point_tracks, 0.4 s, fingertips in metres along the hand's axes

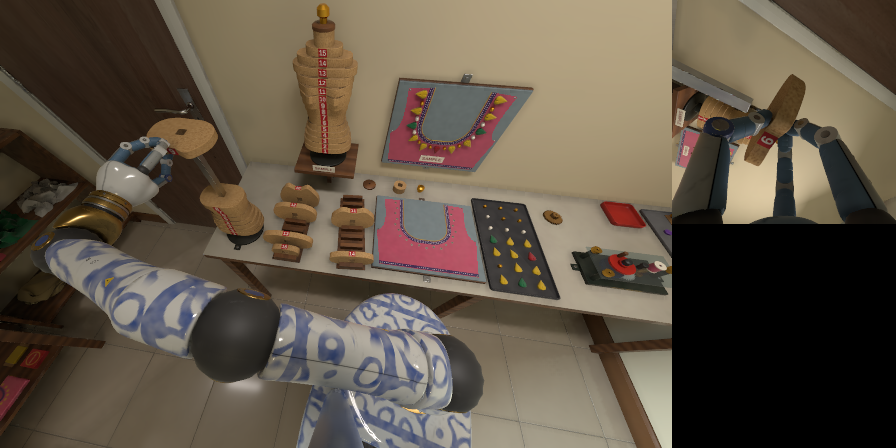R -378 -168 481, 14 -84 52, 0 -53 -85, 11, tips 0 -23 146, 1 6 145, -9 7 142. Base. Camera 743, 0 -53 -84
0: (123.4, 187.1, 0.418)
1: (163.8, 150.8, 0.495)
2: (154.1, 138.8, 0.468)
3 thumb: (0.000, -0.023, 0.146)
4 index: (0.001, 0.006, 0.145)
5 middle: (-0.009, 0.007, 0.142)
base: (0.000, 0.000, 0.000)

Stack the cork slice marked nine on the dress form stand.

0: (125.1, 188.3, 0.423)
1: (166.0, 153.1, 0.501)
2: (156.1, 140.9, 0.474)
3 thumb: (-0.001, 0.004, 0.131)
4 index: (-0.015, -0.020, 0.126)
5 middle: (0.011, -0.006, 0.127)
